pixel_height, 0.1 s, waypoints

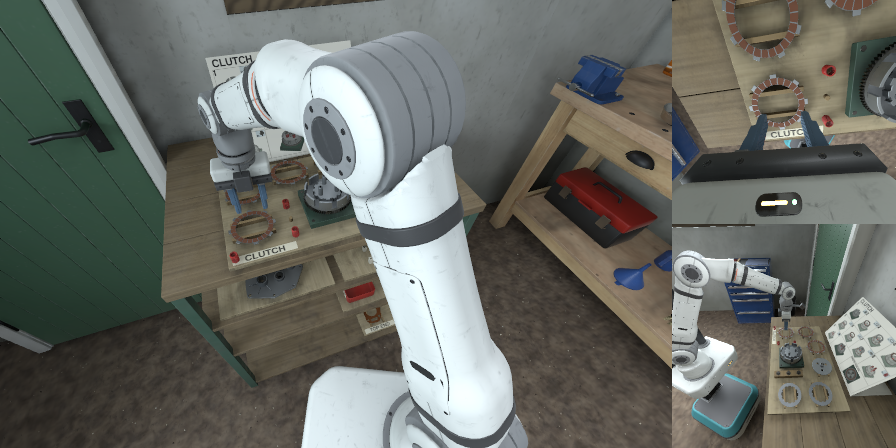R -192 473 467, -2 100 -2, 96 2 28, 48. Camera 569, 0 76 66, 100 0 0

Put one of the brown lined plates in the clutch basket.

R251215054502495498500
